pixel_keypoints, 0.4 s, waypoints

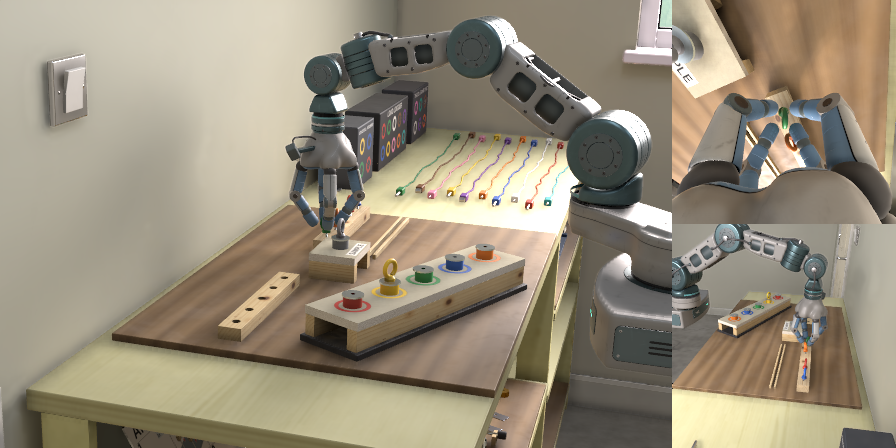R -17 -12 1978, -2 97 25, -11 -25 96, 29, tips 0 -24 158, 24 0 157, 0 24 157, -24 0 157. Base. Camera 614, 3 -96 -28

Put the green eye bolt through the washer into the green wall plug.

R491392500491492503488485497t500508500i494500500m500494500r506500500 B500500500
